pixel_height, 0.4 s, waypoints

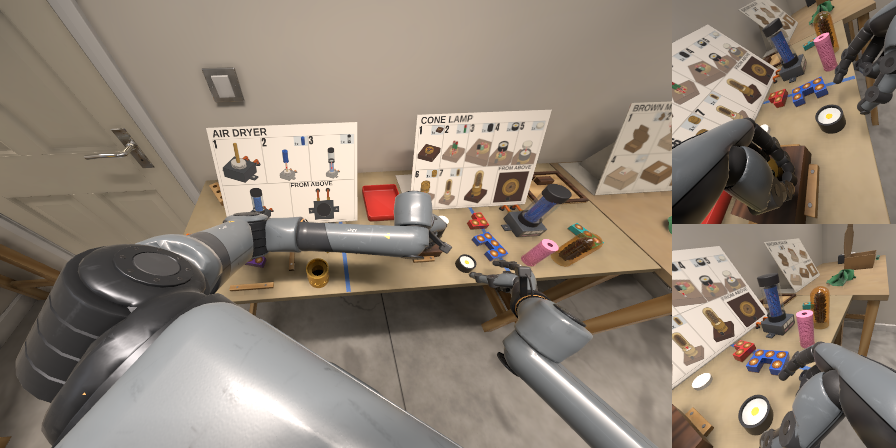R 394 533 263, -30 71 64, 94 10 33, 43, tips 17 6 123, 27 87 125, 6 44 75, -13 41 67. L 254 538 346, 3 100 -7, -77 -2 -64, 0, tips 13 -36 123, 24 -58 124, 6 -45 64, -14 -43 57. Base. Head 28 52. Camera 587, 0 79 62, 100 0 0

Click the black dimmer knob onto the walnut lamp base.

R487270054500500500499t500500500i500500500m500500500r500500500 L423246037500500500500t508474489i498527486m500500499r500500499 B500500500
